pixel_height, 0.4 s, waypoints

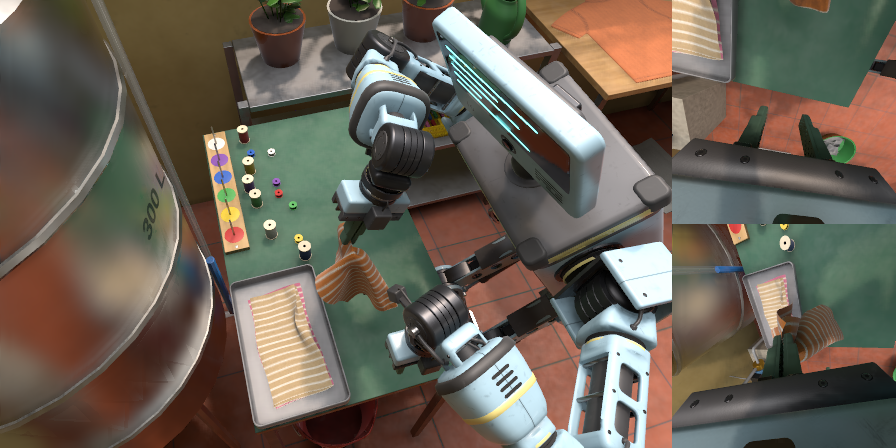R 25 688 445, -35 93 -10, 90 36 26, 2. L 143 842 272, -1 100 0, 96 1 27, 45. Base. Camera 983, 0 82 57, 100 0 0

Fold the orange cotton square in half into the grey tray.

R365231294500500499502 L414362141501500499500 B500500500
